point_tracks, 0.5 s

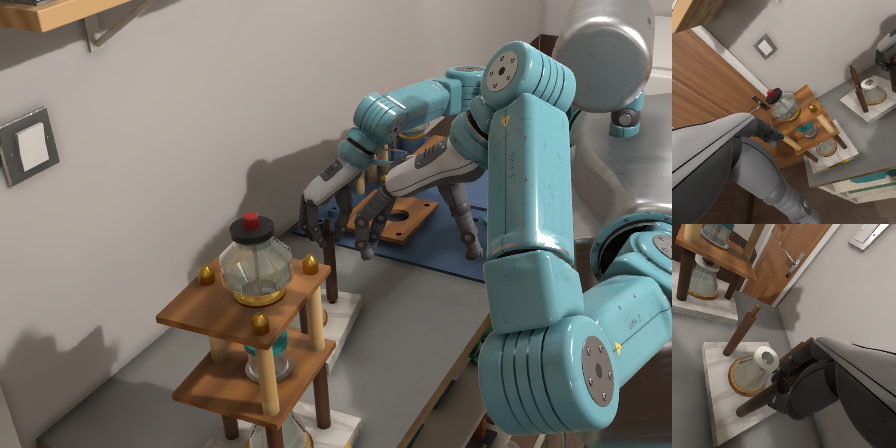R -13 22 1405, 4 88 47, -94 19 -28, 11, tips 15 33 124, 25 60 126, 6 59 125. L 95 25 908, 6 87 50, 98 3 -17, 96, tips 15 12 123, 21 -106 124, 4 -106 125. Base. Camera 878, -6 -87 -50
0: (324.3, 172.6, 1.349)
1: (335.8, 234.2, 1.409)
2: (318.7, 237.7, 1.400)
3: (0.015, 0.033, 0.124)
4: (0.025, 0.060, 0.126)
5: (0.006, 0.059, 0.125)
10: (419.4, 147.1, 0.848)
11: (472.7, 246.9, 0.898)
12: (368.7, 243.1, 0.918)
13: (0.015, 0.012, 0.123)
14: (0.021, -0.106, 0.124)
15: (0.004, -0.106, 0.125)
base: (0.000, 0.000, 0.000)

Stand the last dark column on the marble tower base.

0: (324.5, 176.8, 1.353)
1: (336.5, 237.9, 1.413)
2: (318.2, 241.6, 1.404)
3: (0.015, 0.031, 0.124)
4: (0.025, 0.061, 0.126)
5: (0.006, 0.060, 0.125)
10: (419.4, 147.0, 0.848)
11: (472.8, 246.8, 0.898)
12: (368.7, 243.0, 0.918)
